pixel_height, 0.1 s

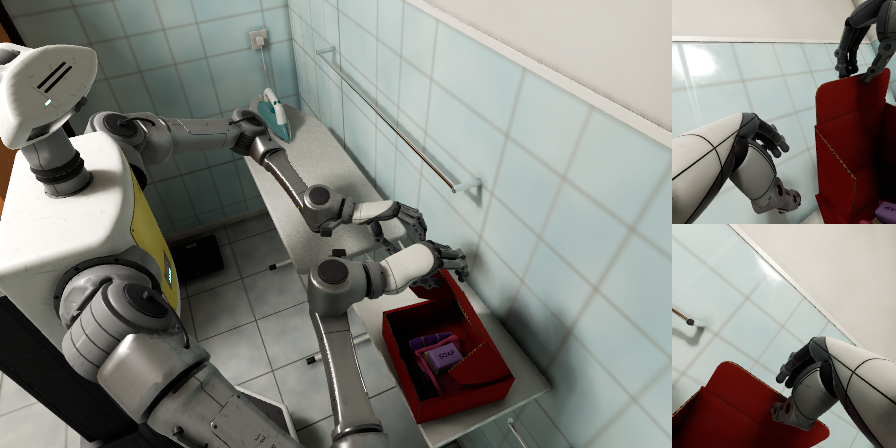R 169 637 504, 67 72 17, 69 -70 18, 29, tips 15 29 134, 25 73 136, 6 75 135, -11 74 132. L 130 749 690, 63 70 -33, -76 64 -8, 57, tips 13 -14 134, 25 -87 136, 7 -87 135, -11 -88 131. Base. Camera 999, -4 70 71, 100 6 0

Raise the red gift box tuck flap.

R446275356500500500496t500502500i500498500m500499500r500499500 L412242253511513498503t500502500i500498500m500498500r500499500 B500500500
